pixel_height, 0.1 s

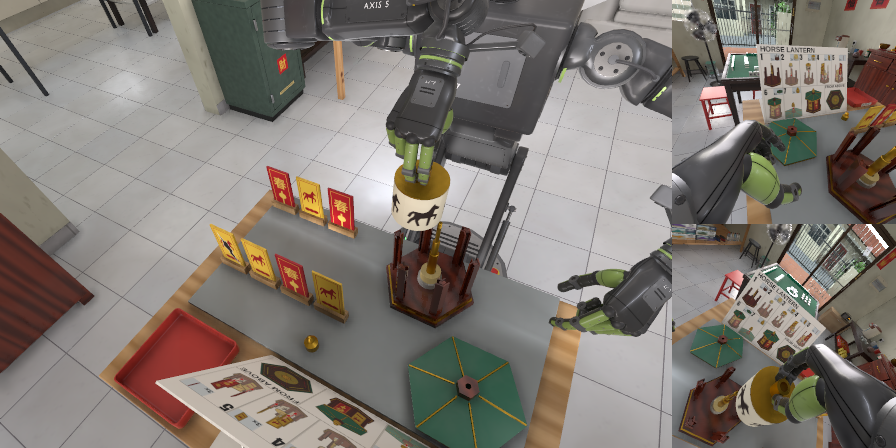R 101 404 439, -2 100 -2, -50 -2 -86, 15, tips 15 31 124, 23 62 125, 7 60 125, -10 42 56, -22 42 51. L 312 569 290, -56 76 33, 50 -1 87, 34, tips 15 -13 124, 15 -80 125, 6 -44 74, -10 -40 66, -21 -39 60. Base. Camera 732, -6 76 64, 100 8 0

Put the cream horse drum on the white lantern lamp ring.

R447178321499500500485t501516495i499492497m500493497r500500500l500500500 L561303163500500500501t500500500i500499500m500500501r500500500l500500500 B500500500
